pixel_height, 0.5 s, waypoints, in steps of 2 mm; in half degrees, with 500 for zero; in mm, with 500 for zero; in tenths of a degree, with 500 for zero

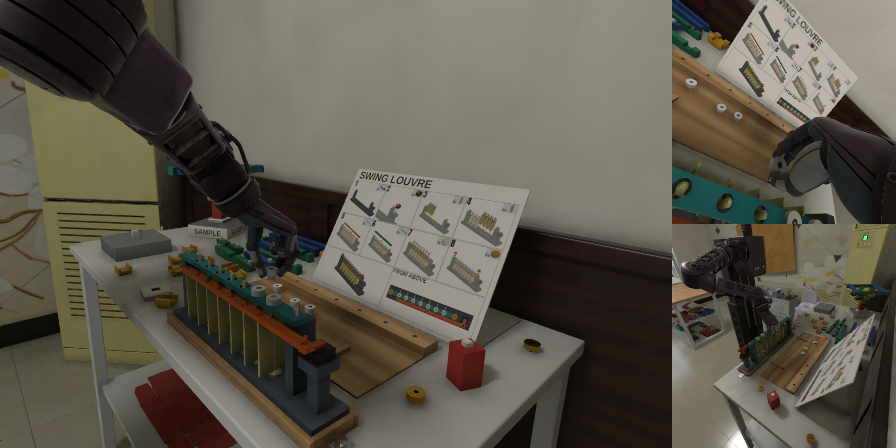R -93 214 590, 0 100 0, 87 0 50, 13, tips 12 24 104, 20 50 105, 5 49 105, -8 34 49, -18 34 44. Base. Camera 1143, 1 23 97, 100 -2 0

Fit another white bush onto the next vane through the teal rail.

R243264473499475501488t502514496i498492498m500494497r500501499l500502499 B500500500
